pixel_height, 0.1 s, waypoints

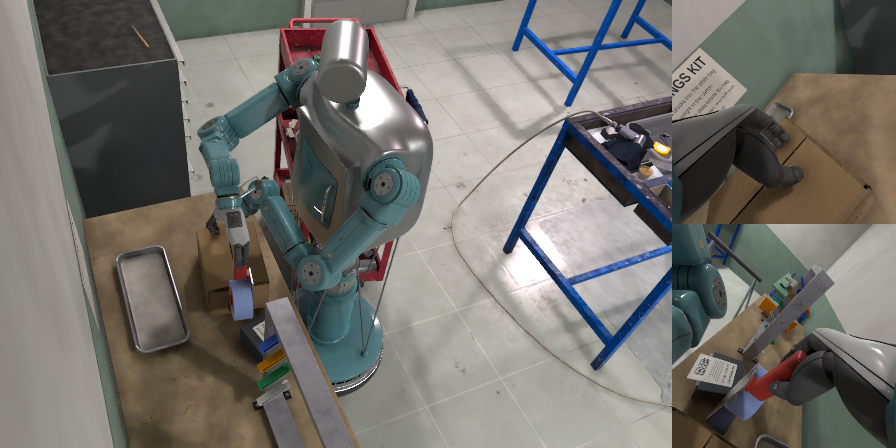R -112 1212 969, 4 99 -11, 27 -11 -96, 16, tips 15 32 124, 19 62 125, 4 62 125. L -178 1379 1210, -1 100 7, 100 1 7, 43, tips 15 -19 124, 21 -77 126, 4 -76 124. Base. Camera 1526, 8 73 67, 99 -11 0

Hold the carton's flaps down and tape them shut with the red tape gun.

R239257316499498500485t505534485i500473488m501487494 L226231136500500500504t500502500i500500500m500498501 B500500500
